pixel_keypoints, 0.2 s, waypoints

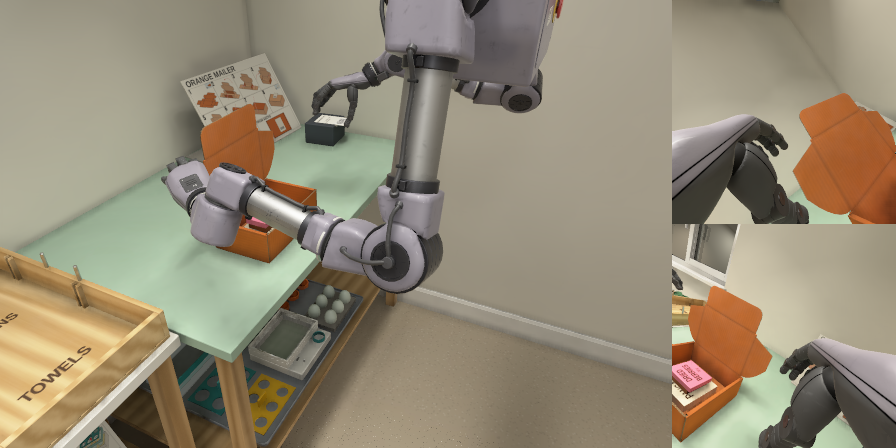R -11 -292 1312, -35 87 35, -93 -38 2, 75, tips 15 2 125, 25 91 126, 5 92 126, -15 92 122, -37 91 108. L -284 -69 995, -28 18 94, 42 90 -5, 74, tips 15 -2 124, 25 -91 125, 5 -92 125, -15 -92 122, -37 -89 109. Base. Camera 1430, -1 -84 -53

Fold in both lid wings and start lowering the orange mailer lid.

R504283502496356501468332486t500500500i500500500m500499500r500500500l500500500 L362425498370479498353421498t500500500i500500500m500500500r500500500l499498499 B500500500
